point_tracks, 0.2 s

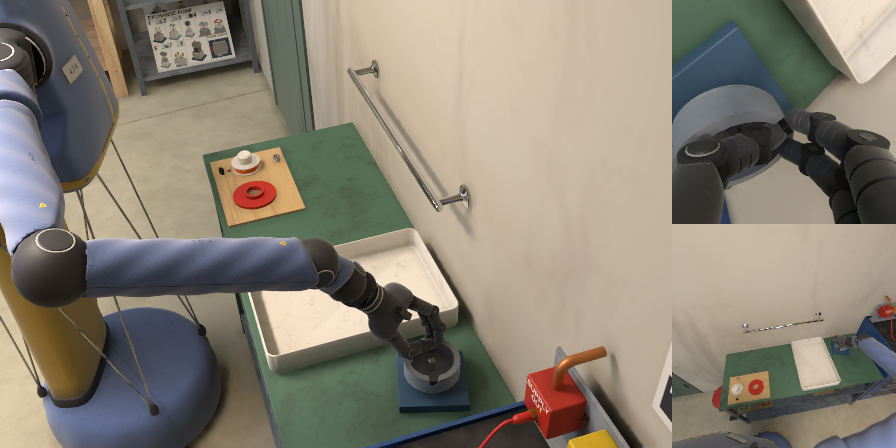R 191 231 1559, 66 48 58, 41 -87 25, 0, tips 0 -10 176, 15 11 179, -15 5 177. Base. Camera 1281, -7 -77 -64
0: (392.8, 312.8, 1.489)
1: (427.3, 341.8, 1.557)
2: (431.1, 332.8, 1.562)
3: (0.000, -0.010, 0.176)
4: (0.015, 0.011, 0.179)
5: (-0.015, 0.005, 0.177)
base: (0.000, 0.000, 0.000)

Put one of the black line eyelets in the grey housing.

0: (392.8, 314.2, 1.491)
1: (427.2, 343.2, 1.558)
2: (431.0, 334.2, 1.563)
3: (0.000, -0.005, 0.174)
4: (0.015, 0.004, 0.176)
5: (-0.015, 0.004, 0.176)
